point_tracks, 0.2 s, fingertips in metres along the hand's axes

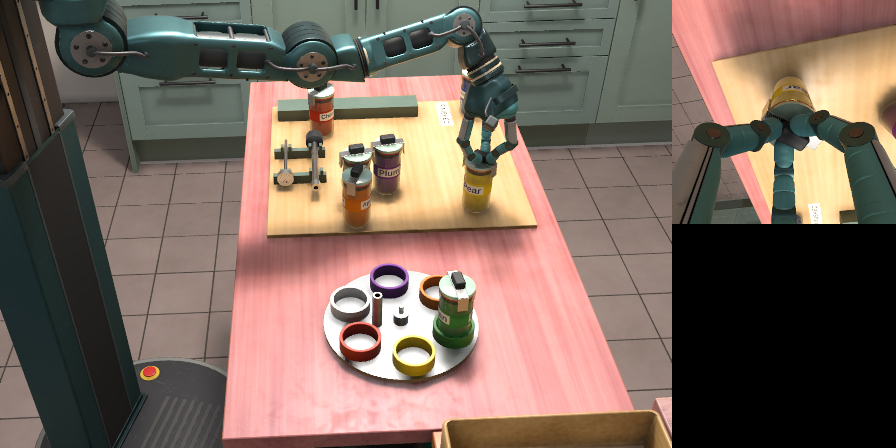R 272 -126 1511, 3 79 61, -79 -36 50, 10, tips 0 -10 149, 13 8 150, -12 7 150. Base. Camera 962, -2 -79 -61
0: (490.1, 95.8, 1.437)
1: (491.7, 156.5, 1.503)
2: (477.3, 151.3, 1.518)
3 thumb: (0.000, -0.010, 0.149)
4 index: (0.013, 0.008, 0.150)
5 middle: (-0.012, 0.007, 0.150)
base: (0.000, 0.000, 0.000)

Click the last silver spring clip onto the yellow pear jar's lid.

0: (490.2, 103.1, 1.446)
1: (493.1, 164.1, 1.510)
2: (474.2, 156.9, 1.530)
3 thumb: (0.000, 0.009, 0.136)
4 index: (-0.021, -0.009, 0.123)
5 middle: (0.022, -0.010, 0.122)
